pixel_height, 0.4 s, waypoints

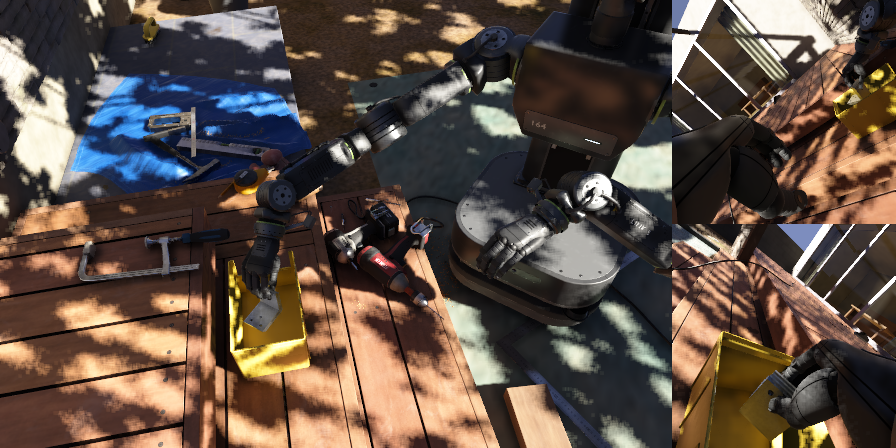R -188 847 599, 1 96 -29, -35 -27 -90, 4, tips 13 32 103, 17 50 104, 3 48 105, -10 46 102, -23 47 92. L 240 725 558, -40 89 -21, 79 45 42, 35, tips 13 -16 104, 18 -63 106, 3 -63 105, -10 -63 102, -23 -65 92. Camera 1135, -4 73 68, 100 6 0

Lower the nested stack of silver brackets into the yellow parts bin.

R272302246500500500496t501535478i499477487m501489495r501494498l500500500 L486277366500500500499t500500500m500500500r500500500l500500500
